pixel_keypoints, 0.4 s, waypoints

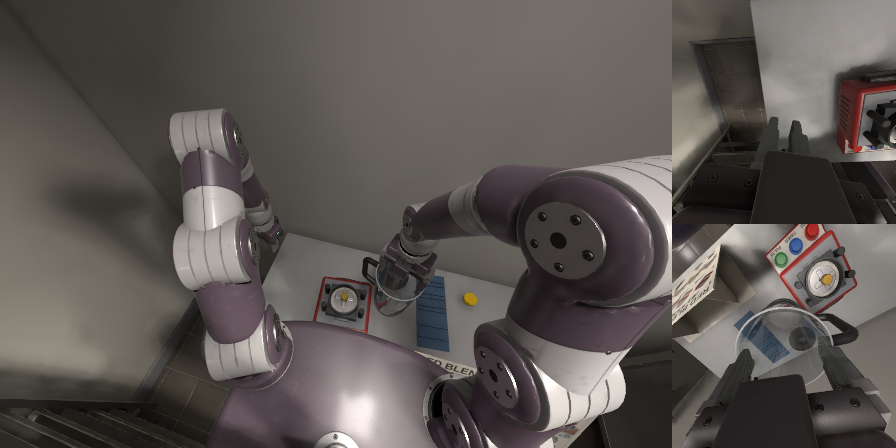R 159 128 625, 1 59 80, -79 -49 37, 89. L -209 71 826, 0 59 81, 87 40 -29, 17. Base. Camera 961, 0 -59 -81

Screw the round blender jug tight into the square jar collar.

R528520480546573495502548474 L427498501440535501431527501 B500500500
